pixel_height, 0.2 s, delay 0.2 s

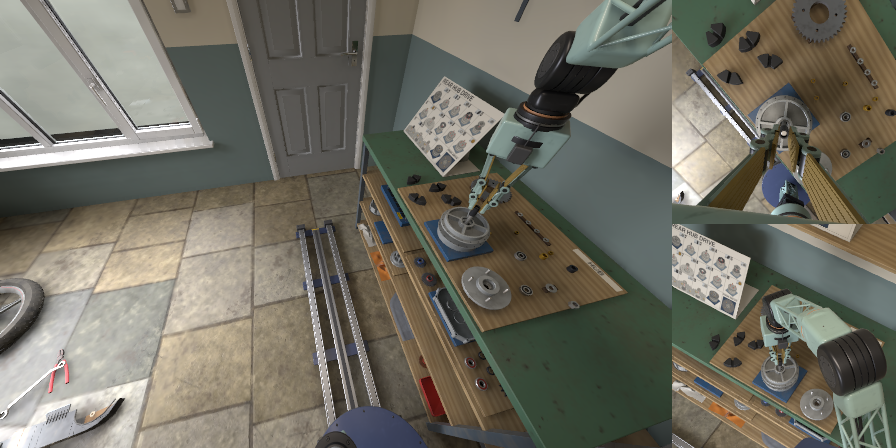R 419 461 462, 0 100 -1, 84 0 -54, 18. Camera 647, 0 77 64, 100 0 0

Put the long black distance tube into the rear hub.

R472213139500500500492
